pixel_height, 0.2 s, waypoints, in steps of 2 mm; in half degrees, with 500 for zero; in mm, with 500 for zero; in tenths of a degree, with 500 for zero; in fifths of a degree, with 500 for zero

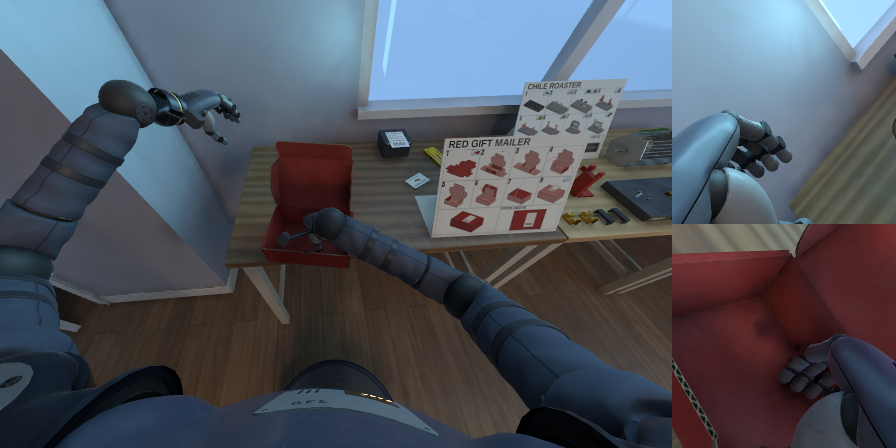R -66 577 387, 0 100 -1, -38 1 93, 60, tips 15 10 124, 21 85 125, 4 85 125, -13 85 122, -27 87 109. L -279 307 557, 12 90 41, -34 43 -84, 52, tips 15 -13 124, 21 -80 126, 4 -81 125, -12 -81 122, -27 -83 110. Base. Head 5 52. Camera 1405, 0 79 62, 100 0 0

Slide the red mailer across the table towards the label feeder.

R311237414500518500499t500500500i500499500m500500500r500500500 L227122554487513505501t500499500i500500500m500500500r500500500l500500500 B500500500
